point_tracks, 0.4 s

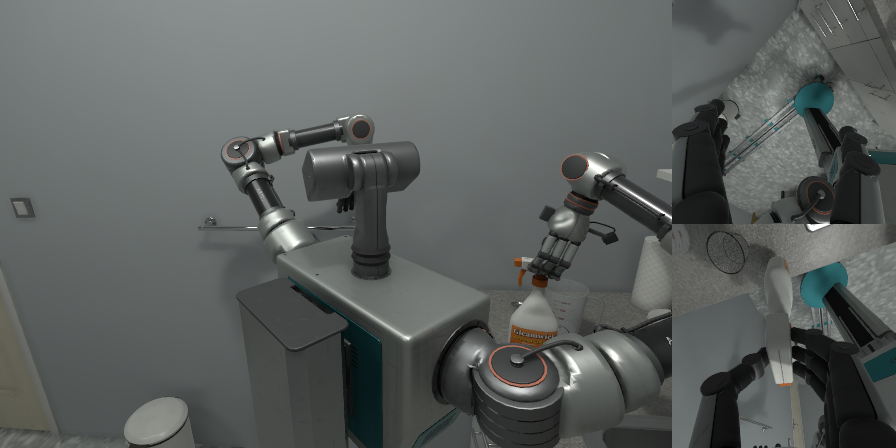R 475 96 878, -28 87 42, -34 31 -88, 18, tips 0 -22 144, 23 14 146, 0 14 146, -23 14 147. L 72 -35 1093, 4 95 32, 59 24 -78, 126, tips 0 76 145, 23 -74 147, 0 -74 147, -23 -74 147. Base. Camera 722, -4 -95 -32
0: (569.3, 219.2, 0.828)
1: (540.4, 261.3, 0.895)
2: (542.6, 268.1, 0.861)
3: (0.000, -0.022, 0.144)
4: (0.023, 0.014, 0.146)
5: (0.000, 0.014, 0.146)
6: (-0.023, 0.014, 0.147)
10: (359.3, 169.3, 1.055)
11: (377.4, 216.6, 1.036)
12: (344.8, 205.8, 1.150)
13: (0.000, 0.076, 0.145)
14: (0.023, -0.074, 0.147)
15: (0.000, -0.074, 0.147)
16: (-0.023, -0.074, 0.147)
base: (0.000, 0.000, 0.000)

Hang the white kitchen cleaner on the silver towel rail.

0: (549.6, 208.5, 0.825)
1: (526.4, 249.7, 0.899)
2: (521.6, 252.5, 0.885)
3: (0.000, 0.002, 0.133)
4: (0.023, 0.001, 0.140)
5: (0.000, 0.001, 0.141)
6: (-0.023, 0.000, 0.141)
10: (359.2, 169.4, 1.055)
11: (377.3, 216.6, 1.036)
12: (344.7, 205.8, 1.150)
